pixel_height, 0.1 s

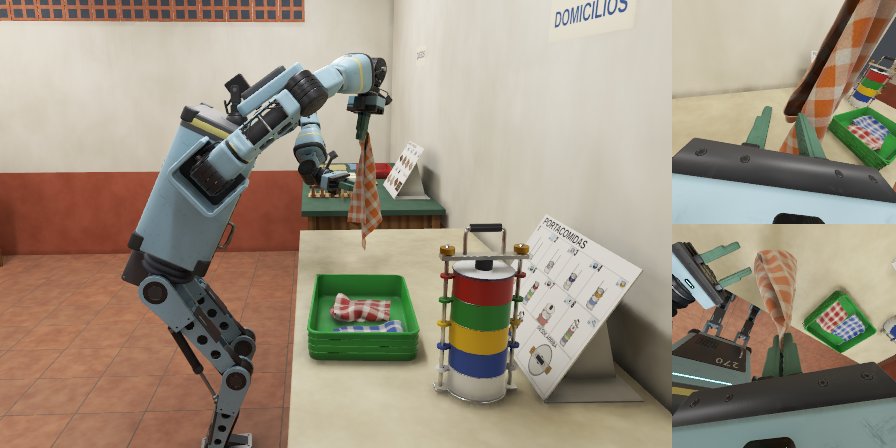R 76 152 1664, -17 96 -21, 78 0 -63, 2. L 77 336 1767, 82 17 -54, -55 1 -83, 34. Base. Camera 580, 0 25 97, 100 0 0

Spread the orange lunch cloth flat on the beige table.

R360135428500500500498 L361187246500500500500 B500500500
